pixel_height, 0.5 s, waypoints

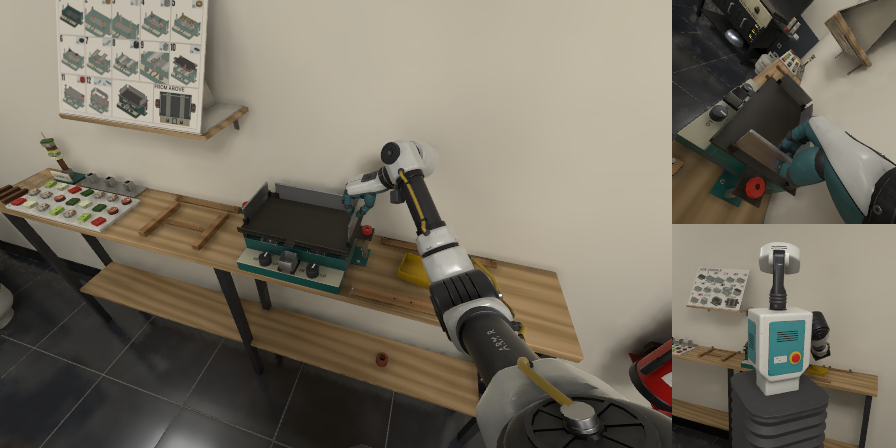R 56 498 622, -9 99 15, -95 -13 29, 0, tips 14 40 123, 23 53 125, 7 53 125, -10 43 56, -22 41 51. Base. Head -28 40. Camera 662, 0 65 76, 100 0 0

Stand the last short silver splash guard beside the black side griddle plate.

R355214155495500502501t501513495i499494498m499492496r500499500l501499501 B501500500
